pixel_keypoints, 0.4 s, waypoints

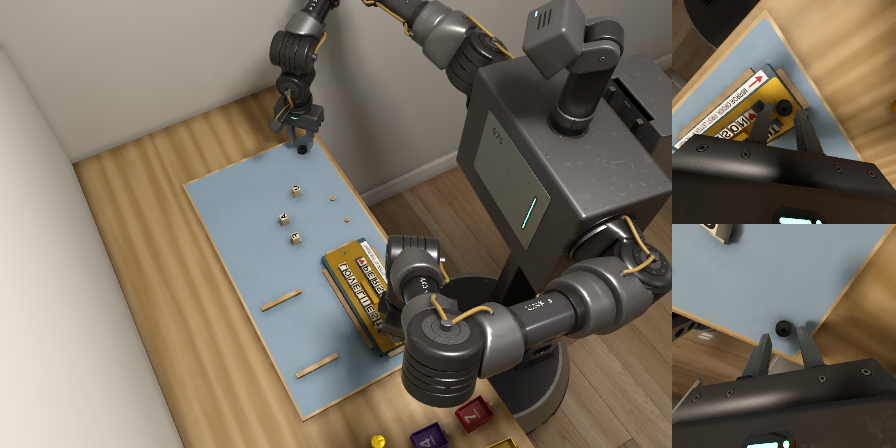R -87 -208 1552, 1 54 84, -94 -29 20, 36. L 127 212 1257, 1 54 84, -38 78 -50, 31. Base. Camera 2061, -1 -54 -84

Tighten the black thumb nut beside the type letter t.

R463337515475390514454381514 L565623514 B500500500
